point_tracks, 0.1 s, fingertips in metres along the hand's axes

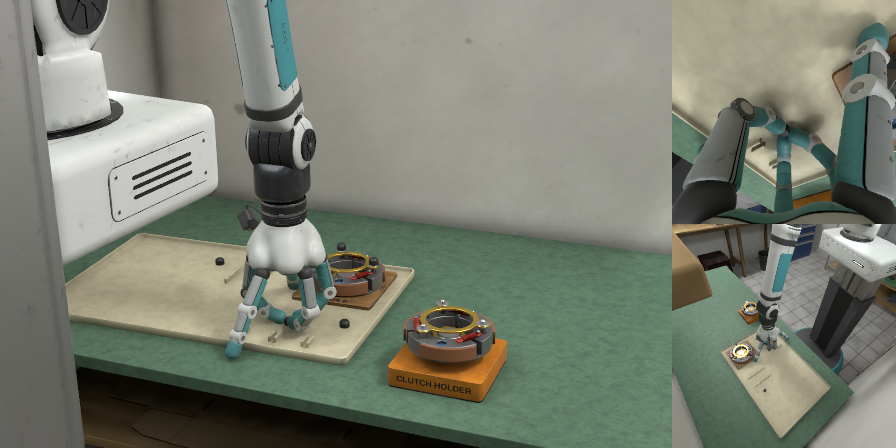R -63 132 1481, 2 93 37, 94 11 -32, 8, tips 0 -11 133, 105 -34 136, 7 10 133, -7 10 132, -103 -33 138. Base. Camera 667, -2 -93 -37
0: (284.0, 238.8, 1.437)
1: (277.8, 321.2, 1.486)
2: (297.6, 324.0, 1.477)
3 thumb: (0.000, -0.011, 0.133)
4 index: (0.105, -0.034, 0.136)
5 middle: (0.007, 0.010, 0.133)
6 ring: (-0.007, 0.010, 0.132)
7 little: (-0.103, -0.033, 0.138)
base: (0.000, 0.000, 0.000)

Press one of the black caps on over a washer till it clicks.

0: (284.0, 239.2, 1.437)
1: (280.6, 322.2, 1.484)
2: (294.6, 324.2, 1.478)
3 thumb: (0.000, -0.001, 0.125)
4 index: (0.101, -0.033, 0.140)
5 middle: (0.002, 0.002, 0.126)
6 ring: (-0.003, 0.004, 0.126)
7 little: (-0.098, -0.031, 0.142)
